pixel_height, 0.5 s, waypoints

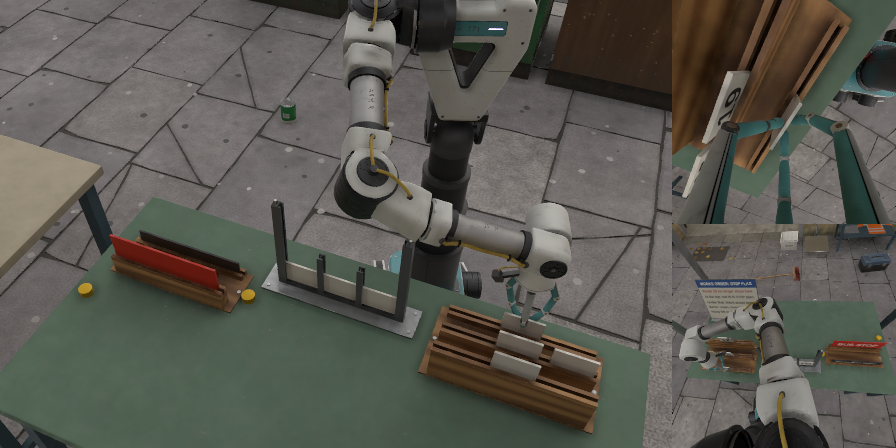R 411 1163 800, 6 100 -2, 39 0 92, 12, tips 0 -6 200, 13 8 201, -13 9 200. Base. Camera 1223, 0 73 68, 100 0 0

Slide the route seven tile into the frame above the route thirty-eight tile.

R519292152500500500488t500507497i498495499m502496499 B500500500
